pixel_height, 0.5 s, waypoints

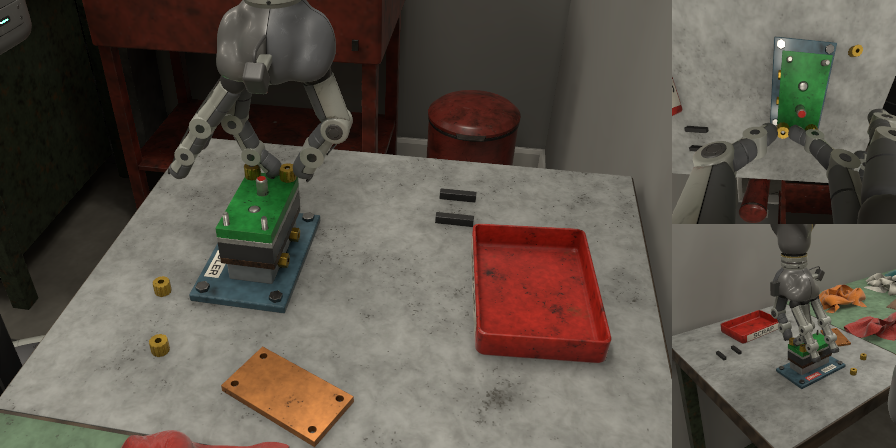R -64 406 652, 0 100 0, -98 0 18, 12, tips 0 -20 175, 30 108 170, 0 15 178, -30 107 171. Base. Camera 512, -2 60 80, 100 3 0

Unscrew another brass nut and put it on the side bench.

R284158106500597499508t500496500i500503497m500504499r500504497 B501500500
